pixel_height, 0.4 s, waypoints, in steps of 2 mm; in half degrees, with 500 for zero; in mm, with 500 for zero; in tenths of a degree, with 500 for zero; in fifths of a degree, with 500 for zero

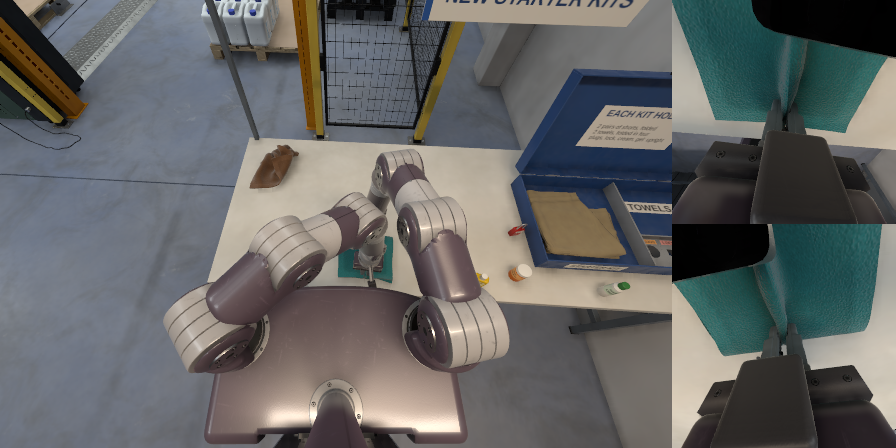R 119 939 434, 0 100 0, -99 0 13, 12. L 106 938 305, 1 100 1, 99 -1 -13, 10. Base. Head 0 62. Camera 1757, 0 88 47, 100 0 0

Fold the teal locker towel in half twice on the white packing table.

R366238406499500499494 L364270407499500500495
